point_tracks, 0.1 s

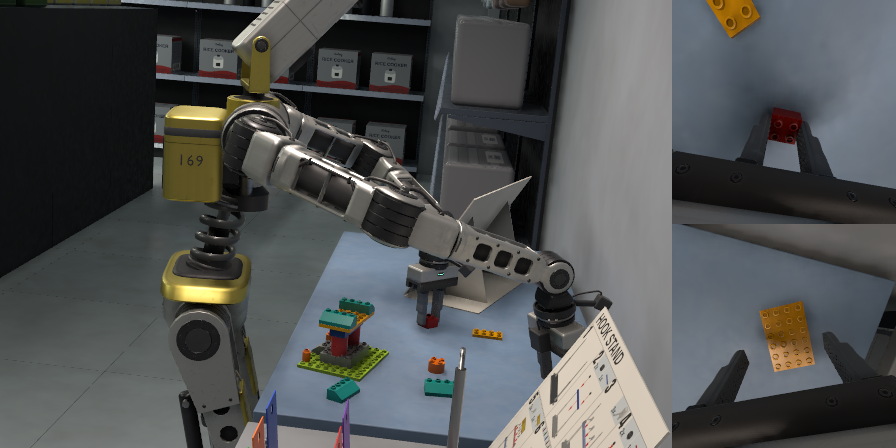R 392 274 1590, 17 93 32, 35 25 -90, 87. L 202 205 2013, -7 97 24, -80 9 -60, 30. Base. Camera 675, 7 -97 -23
0: (554.9, 319.3, 1.551)
1: (544.2, 369.3, 1.639)
2: (579.9, 394.4, 1.542)
10: (432.8, 264.2, 1.985)
11: (418.8, 318.3, 1.998)
12: (435.8, 314.9, 2.028)
base: (0.000, 0.000, 0.000)

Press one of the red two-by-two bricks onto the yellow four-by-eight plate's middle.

0: (554.9, 319.2, 1.551)
1: (544.1, 369.2, 1.639)
2: (579.9, 394.3, 1.542)
10: (433.0, 255.3, 1.977)
11: (420.7, 309.4, 1.994)
12: (434.4, 306.8, 2.018)
